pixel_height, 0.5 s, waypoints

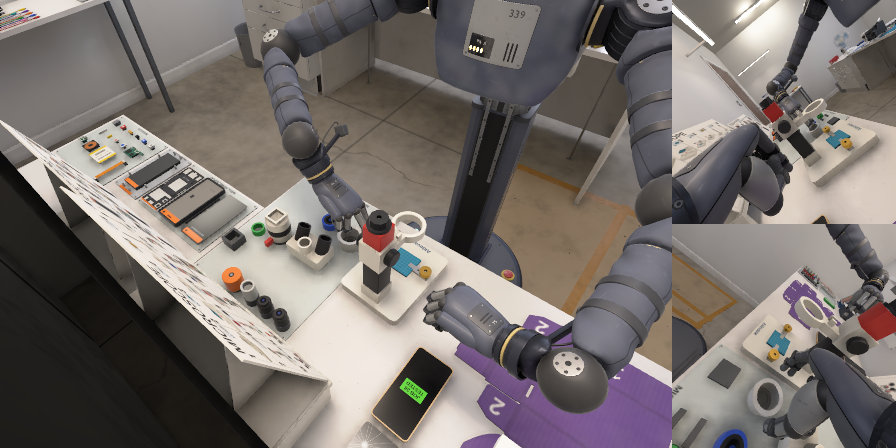R -7 681 588, 1 100 1, 74 0 -67, 71, tips 15 4 125, 24 90 126, 6 90 125, -10 40 66, -21 39 59. L 143 605 326, -32 87 39, 55 50 -67, 0, tips 21 -44 80, 17 -48 124, 6 -44 74, -10 -40 66, -22 -39 60. Base. Camera 754, -4 75 66, 100 5 0

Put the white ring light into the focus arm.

R348228061499499500499t500501500i500500500m500500500l500500500 L441311147500499501500t501499501i500501500m500500500r500500500l500500501 B500500500
